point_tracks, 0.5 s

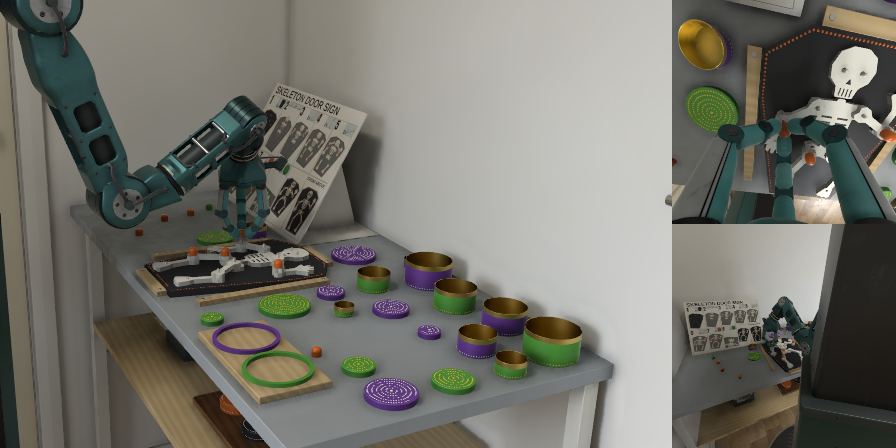R -182 10 1719, -3 95 30, 15 31 -94, 10, tips 0 -13 151, 12 7 152, -12 7 151. Base. Camera 593, 4 -95 -30
0: (241.1, 168.3, 1.682)
1: (240.8, 226.0, 1.733)
2: (241.7, 230.7, 1.705)
3: (0.000, -0.013, 0.151)
4: (0.012, 0.007, 0.152)
5: (-0.012, 0.007, 0.151)
base: (0.000, 0.000, 0.000)

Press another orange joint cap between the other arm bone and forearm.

0: (240.8, 172.0, 1.685)
1: (240.6, 230.3, 1.731)
2: (241.3, 233.6, 1.712)
3: (0.000, 0.003, 0.142)
4: (-0.011, -0.006, 0.136)
5: (0.011, -0.006, 0.136)
